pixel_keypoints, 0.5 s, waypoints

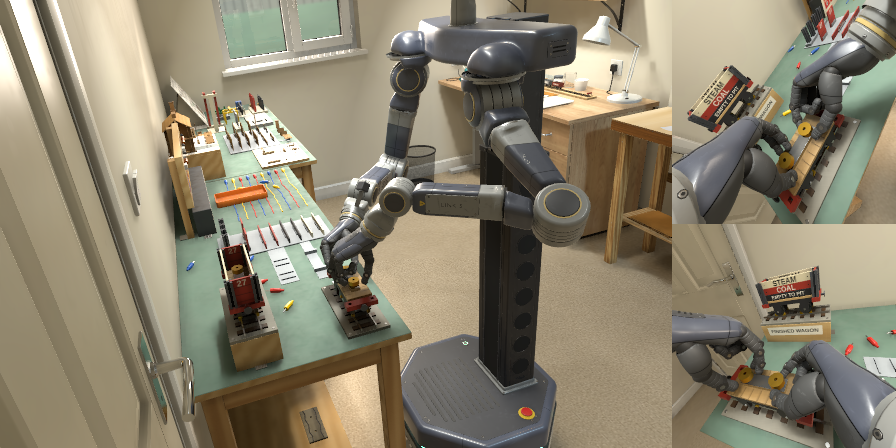R 22 113 1237, 28 87 -41, -95 20 -22, 9, tips 19 30 123, 17 63 123, 7 43 72, -10 40 64, -21 39 58. L 41 124 1173, 11 89 43, 97 0 -25, 30, tips 15 -24 124, 24 -69 125, 6 -69 125, -10 -40 66, -21 -39 59. Base. Camera 719, -11 -89 -43

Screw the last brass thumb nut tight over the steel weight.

R495511502516574505502579504t496497501i498505501m500500500r500500500l500500499 L511510498528576507505585489t500500500i500501500m500500500r500500500l500500500 B500500500
